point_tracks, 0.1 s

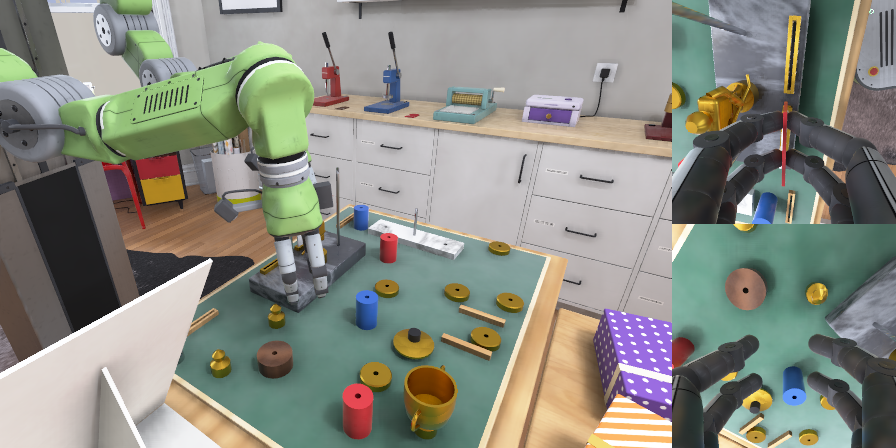R -45 77 546, 11 88 46, -20 -43 88, 40, tips 19 -28 147, 18 28 146, -18 28 147, -18 -28 147. L -77 -18 742, 14 92 38, -85 -9 53, 0, tips 18 7 146, 18 -6 145, -18 -6 145, -18 7 146. Base. Camera 424, -1 -90 -45
0: (288.8, 199.6, 0.491)
1: (305.8, 291.1, 0.520)
2: (300.0, 266.9, 0.572)
3: (0.019, -0.028, 0.147)
4: (0.018, 0.028, 0.146)
5: (-0.018, 0.028, 0.147)
6: (-0.018, -0.028, 0.147)
10: (281.9, 150.3, 0.697)
11: (289.9, 212.8, 0.747)
12: (298.3, 213.6, 0.737)
13: (0.018, 0.007, 0.146)
14: (0.018, -0.006, 0.145)
15: (-0.018, -0.006, 0.145)
16: (-0.018, 0.007, 0.146)
base: (0.000, 0.000, 0.000)

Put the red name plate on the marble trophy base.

0: (288.7, 199.5, 0.490)
1: (305.7, 291.1, 0.519)
2: (299.9, 266.8, 0.572)
5: (-0.018, 0.029, 0.147)
6: (-0.018, -0.029, 0.146)
10: (265.7, 159.8, 0.654)
11: (272.3, 225.1, 0.706)
12: (280.8, 226.8, 0.695)
13: (0.018, -0.005, 0.140)
14: (0.018, 0.010, 0.137)
15: (-0.018, 0.010, 0.138)
16: (-0.018, -0.011, 0.136)
